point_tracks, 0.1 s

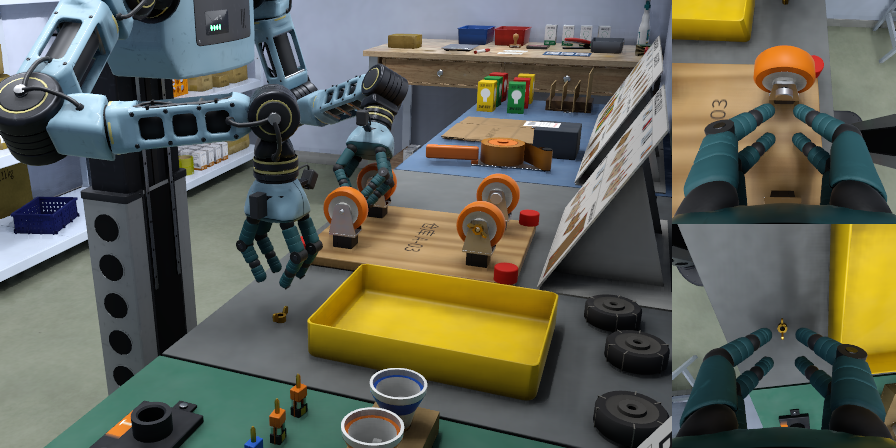R -78 64 1001, 1 94 34, 86 16 -48, 24, tips 19 -20 131, 19 20 131, -19 20 132, -19 -20 131. L 41 -53 1286, -23 93 -30, -93 -12 34, 18, tips 18 17 131, 19 -17 131, -19 -18 131, -19 18 131. Base. Camera 1316, -1 -94 -34
0: (275.6, 186.3, 0.961)
1: (266.2, 266.2, 1.012)
2: (292.1, 272.2, 0.991)
3: (0.019, -0.020, 0.131)
4: (0.019, 0.020, 0.131)
5: (-0.019, 0.020, 0.132)
6: (-0.019, -0.020, 0.131)
10: (372.3, 133.4, 1.322)
11: (347.8, 192.1, 1.293)
12: (368.1, 194.5, 1.280)
13: (0.018, 0.017, 0.131)
14: (0.019, -0.017, 0.131)
15: (-0.019, -0.018, 0.131)
16: (-0.019, 0.018, 0.131)
base: (0.000, 0.000, 0.000)

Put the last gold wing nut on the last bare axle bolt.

0: (275.8, 192.0, 0.964)
1: (266.8, 271.5, 1.015)
2: (292.0, 277.4, 0.995)
3: (0.019, -0.018, 0.131)
4: (0.019, 0.018, 0.131)
5: (-0.019, 0.018, 0.132)
6: (-0.019, -0.018, 0.131)
10: (372.3, 133.5, 1.322)
11: (347.7, 192.2, 1.293)
12: (368.2, 194.5, 1.280)
14: (0.019, -0.018, 0.131)
